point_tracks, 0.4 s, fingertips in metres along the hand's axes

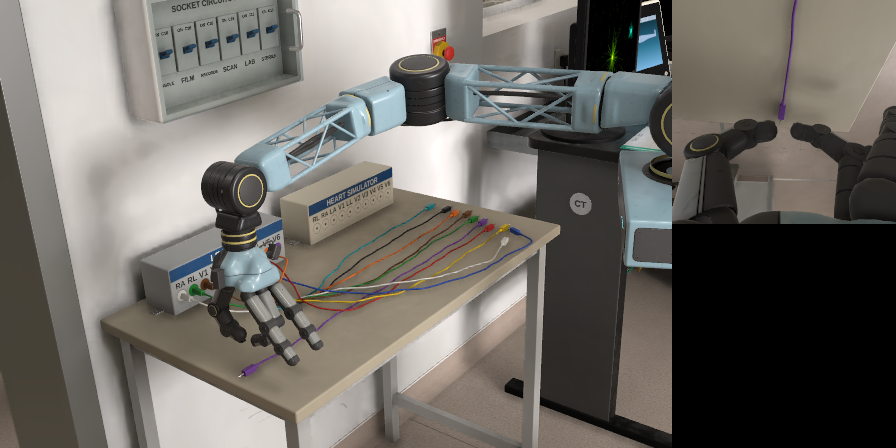R -151 204 1459, 6 95 29, 81 13 -58, 15, tips 0 -21 158, 30 125 157, 0 18 160, -30 122 160. Base. Camera 799, -6 -92 -38
0: (241.8, 275.8, 1.423)
1: (240.5, 338.2, 1.469)
2: (255.7, 342.4, 1.448)
3 thumb: (0.000, -0.021, 0.158)
4 index: (0.030, 0.125, 0.157)
5 middle: (0.000, 0.018, 0.160)
6 ring: (-0.030, 0.122, 0.160)
base: (0.000, 0.000, 0.000)

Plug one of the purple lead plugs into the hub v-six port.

0: (246.7, 297.9, 1.443)
1: (245.4, 358.6, 1.489)
2: (259.6, 363.6, 1.467)
3 thumb: (0.000, -0.020, 0.158)
4 index: (0.030, 0.126, 0.157)
6 ring: (-0.030, 0.126, 0.155)
